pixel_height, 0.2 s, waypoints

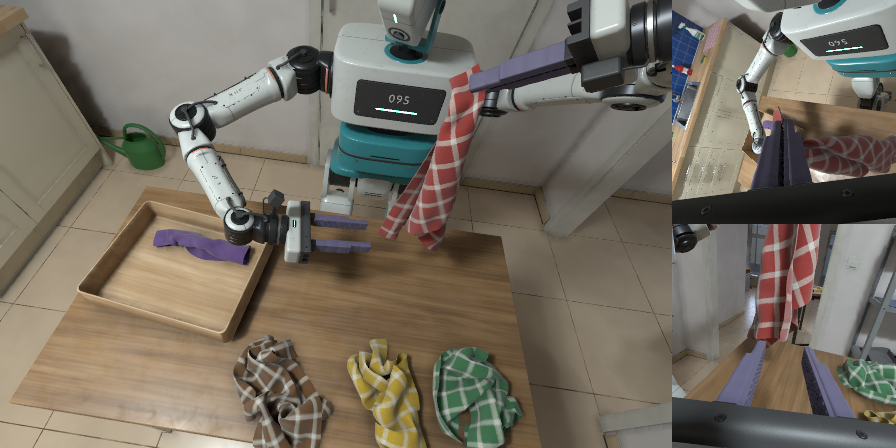R 94 605 418, 99 16 6, 6 0 -100, 47. L 224 262 454, -66 62 42, 75 59 30, 2. Base. Camera 800, 5 80 59, 100 -6 0

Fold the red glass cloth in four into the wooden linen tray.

R361227211500512498498 L480083538500500500498 B500500500
